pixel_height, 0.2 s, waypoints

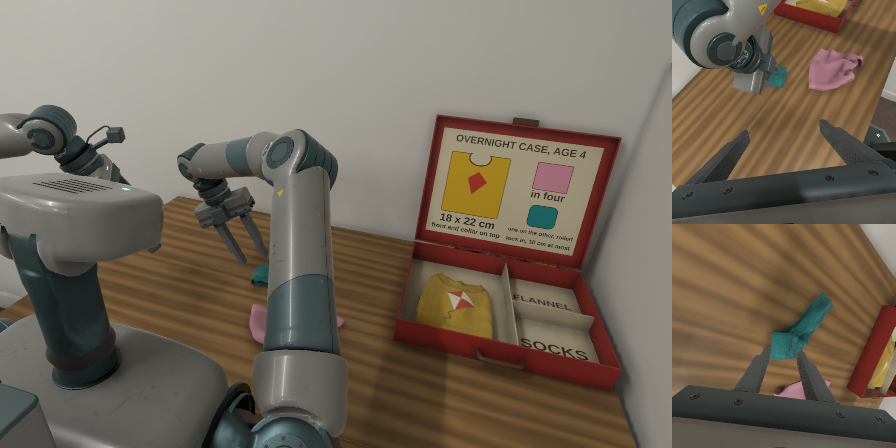R -169 580 881, 44 90 -2, 90 -44 -4, 49. L -361 461 782, 49 85 19, 38 -1 -93, 128. Base. Camera 651, 3 48 88, 100 -6 0

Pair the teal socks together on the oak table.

R253256068500500504509 L150228190500500500499 B500500500
